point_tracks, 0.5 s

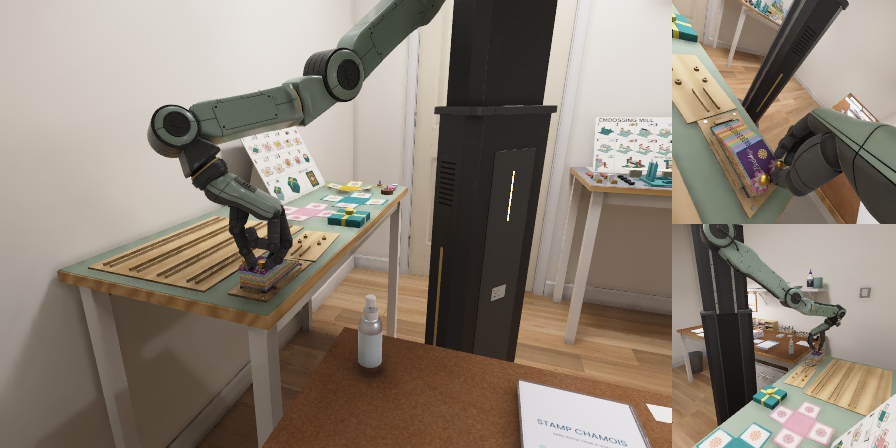R -139 62 711, 1 96 30, 100 -2 4, 15, tips 20 39 149, 30 73 150, 8 73 149, -13 49 80. Base. Camera 342, -1 -95 -30
0: (255.4, 193.3, 0.676)
1: (250.6, 256.9, 0.711)
2: (269.5, 256.4, 0.712)
3: (0.020, 0.039, 0.149)
4: (0.030, 0.073, 0.150)
5: (0.008, 0.073, 0.149)
6: (-0.013, 0.049, 0.080)
base: (0.000, 0.000, 0.000)

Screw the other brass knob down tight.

0: (254.5, 193.7, 0.675)
1: (252.6, 257.1, 0.711)
2: (265.7, 257.2, 0.710)
3: (0.020, 0.045, 0.149)
4: (0.030, 0.067, 0.150)
5: (0.008, 0.069, 0.149)
6: (-0.013, 0.049, 0.079)
